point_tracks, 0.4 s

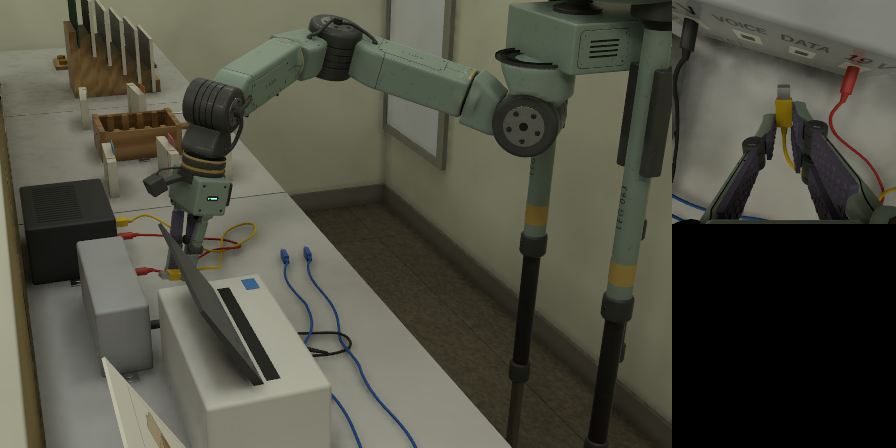R -225 63 1347, -21 94 27, -58 -34 74, 15. Base. Camera 666, 1 -92 -39
0: (197.8, 188.6, 1.315)
1: (189.4, 269.4, 1.335)
2: (178.9, 260.7, 1.360)
base: (0.000, 0.000, 0.000)

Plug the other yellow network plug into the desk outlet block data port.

0: (199.6, 198.6, 1.314)
1: (180.5, 275.6, 1.339)
2: (177.8, 269.8, 1.356)
